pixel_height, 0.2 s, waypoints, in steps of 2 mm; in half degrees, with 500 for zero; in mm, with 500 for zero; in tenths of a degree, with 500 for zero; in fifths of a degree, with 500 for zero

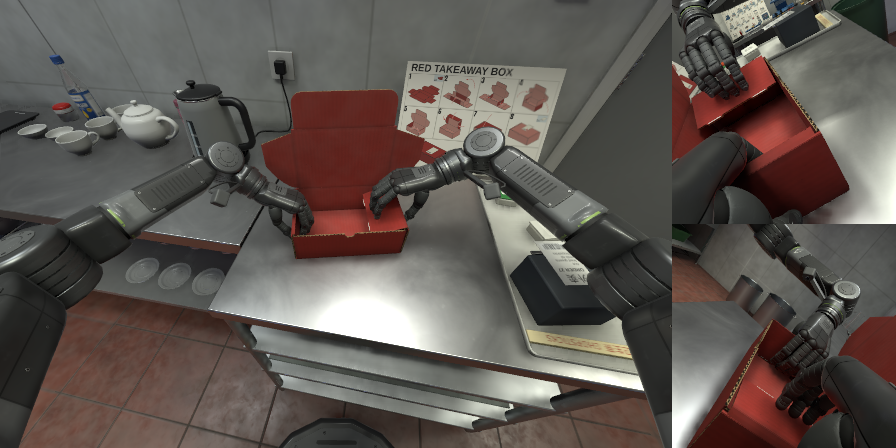R 122 407 410, -35 93 -4, -93 -36 -7, 54, tips 15 9 124, 21 77 126, 4 78 125, -12 78 122, -28 80 109. L -93 457 395, 16 97 -17, -99 16 -5, 3, tips 17 -38 122, 20 -56 125, 4 -56 124, -12 -56 121, -28 -57 109. Base. Head 0 38. Camera 1275, 0 73 69, 100 0 0

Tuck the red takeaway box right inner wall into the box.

R388220425501500489496t500500500i500500500m500495500r500495500l500495500 L296238403497499500497t502473487i500516493m500507497r500502499l500501500 B500500500
